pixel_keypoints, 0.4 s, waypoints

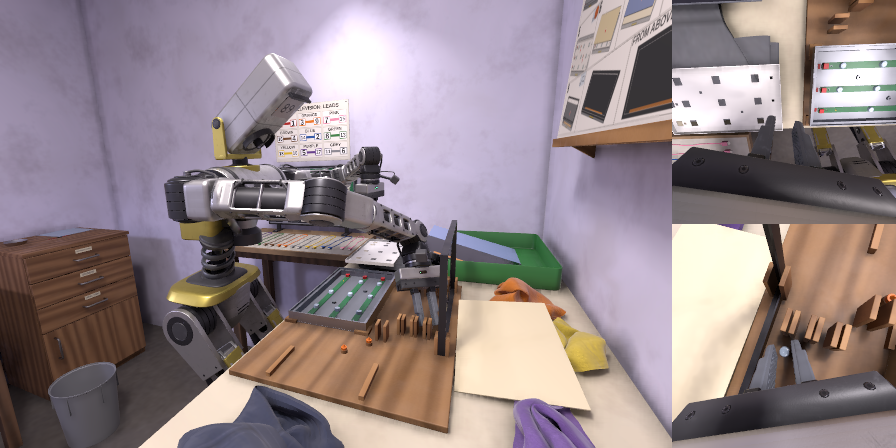R 210 220 745, 10 93 -34, -99 6 -12, 21. L 117 -17 1107, 3 98 20, -61 18 -77, 24. Base. Camera 401, -4 -98 -20

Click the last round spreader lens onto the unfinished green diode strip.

R581567499599643499582645499 L533438500 B500500500
